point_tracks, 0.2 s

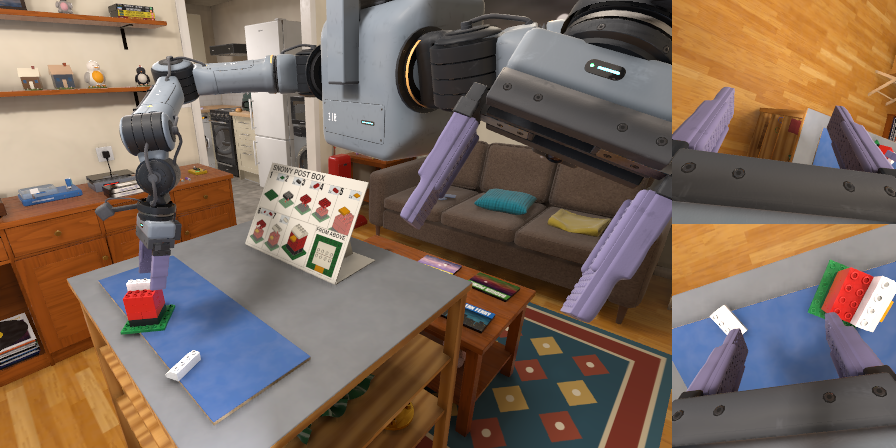R -379 105 767, -17 96 22, -63 -28 72, 79. L 95 15 224, -51 86 5, -78 -49 40, 94. Base. Camera 551, -2 -93 -38
0: (155.1, 217.9, 0.741)
1: (157.9, 283.5, 0.731)
2: (144.9, 265.3, 0.803)
10: (602.9, 73.4, 0.218)
11: (412.2, 203.8, 0.247)
12: (593.0, 302.3, 0.202)
base: (0.000, 0.000, 0.000)

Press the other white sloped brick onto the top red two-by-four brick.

0: (157.7, 226.2, 0.723)
1: (158.6, 293.6, 0.716)
2: (152.7, 272.1, 0.795)
10: (603.3, 73.2, 0.218)
11: (412.3, 203.5, 0.247)
12: (593.2, 302.2, 0.201)
